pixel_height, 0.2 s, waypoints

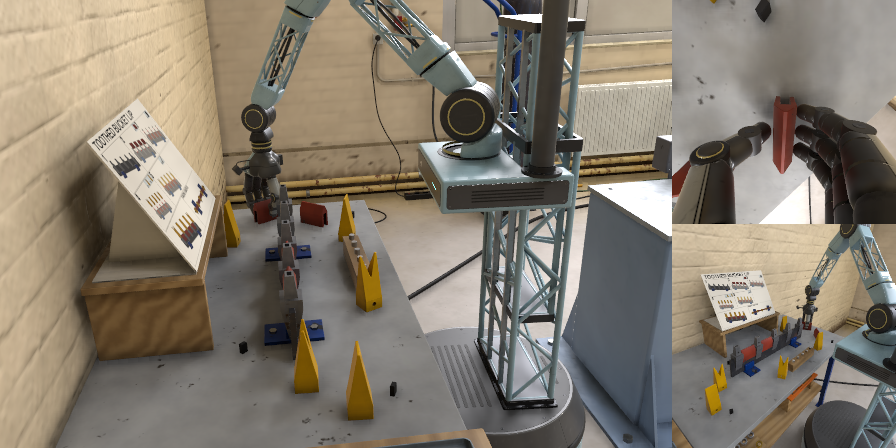R -236 618 1691, 0 100 0, -61 0 79, 32, tips 0 -30 176, 30 24 178, 0 25 178, -30 25 178. Camera 660, -2 37 93, 100 4 0

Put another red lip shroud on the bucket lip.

R266206043500500500476t500519495i500487496m500488498r500487497
